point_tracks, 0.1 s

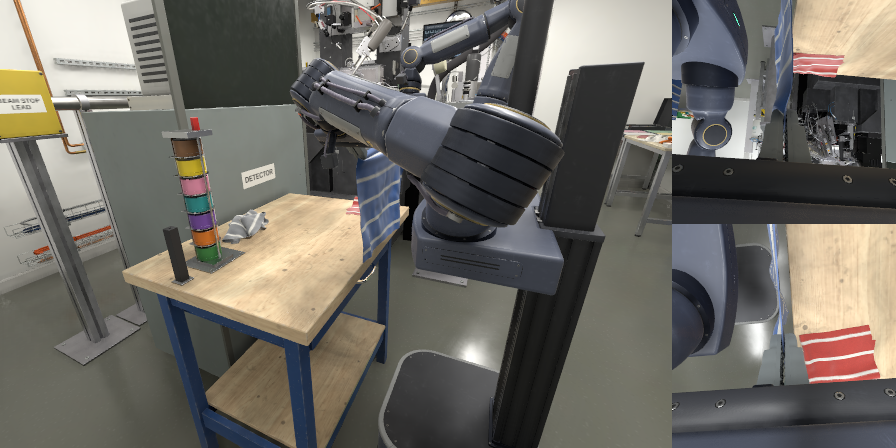R 222 -292 1002, -9 99 14, -90 -14 42, 2. L 55 -158 692, 38 25 89, -90 -14 42, 2. Base. Camera 1247, -3 -93 -37
0: (408.2, 94.4, 0.985)
1: (406.9, 133.1, 0.997)
2: (400.3, 132.9, 1.007)
10: (340.3, 123.4, 0.584)
11: (355.1, 152.0, 0.696)
12: (364.2, 152.4, 0.687)
base: (0.000, 0.000, 0.000)

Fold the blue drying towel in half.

0: (409.6, 94.9, 0.985)
1: (408.1, 133.7, 0.997)
2: (402.0, 133.6, 1.006)
10: (341.8, 124.5, 0.582)
11: (356.7, 153.6, 0.693)
12: (365.1, 154.0, 0.684)
